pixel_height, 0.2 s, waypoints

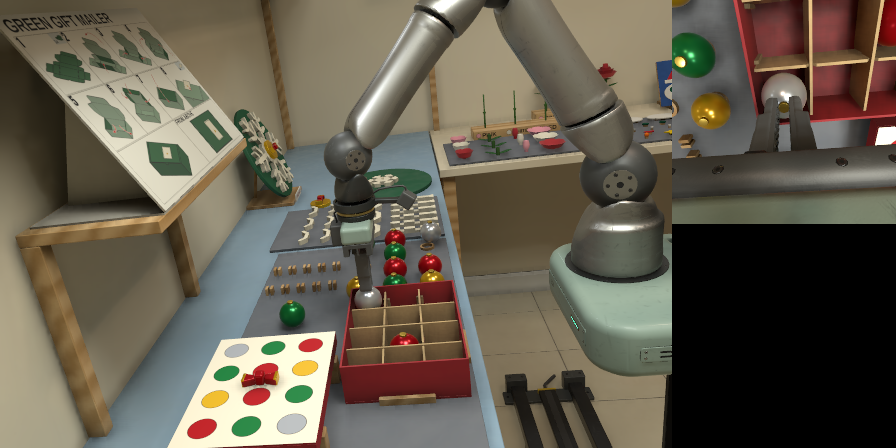R -14 450 904, 0 100 0, -10 0 -100, 9. Base. Camera 551, -5 35 94, 99 14 0

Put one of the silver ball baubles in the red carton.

R366290082501500501497 B500499500
